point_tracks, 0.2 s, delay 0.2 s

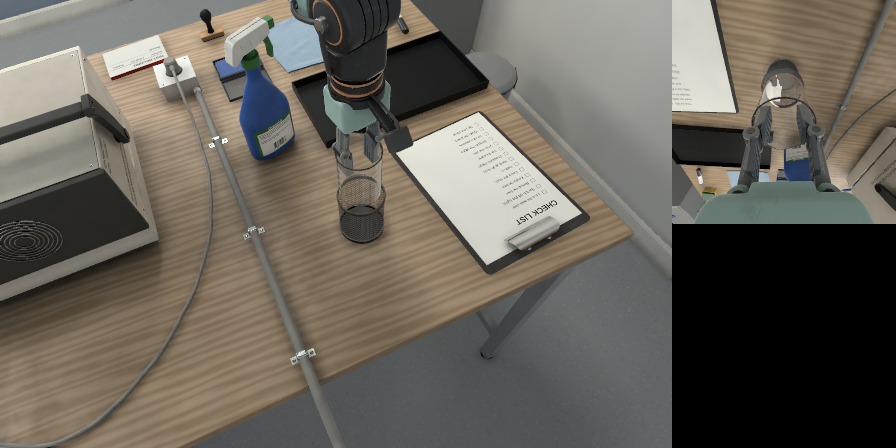R 33 -99 642, 6 53 85, -85 48 -24, 32. Camera 1538, -7 -52 -85
0: (355.9, 92.5, 0.540)
1: (372.3, 148.3, 0.648)
2: (342.7, 164.0, 0.636)

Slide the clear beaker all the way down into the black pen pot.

0: (357.7, 97.0, 0.548)
1: (374.1, 151.0, 0.657)
2: (344.0, 167.4, 0.644)
